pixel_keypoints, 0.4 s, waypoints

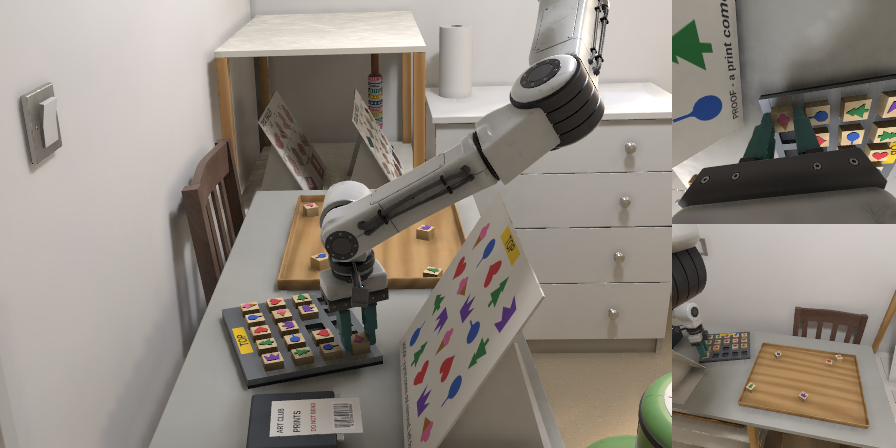R 35 179 1263, 8 88 46, -95 20 -22, 29. Base. Camera 660, -3 -93 -36

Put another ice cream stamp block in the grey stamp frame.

R521570514528670503516673507 B500500500
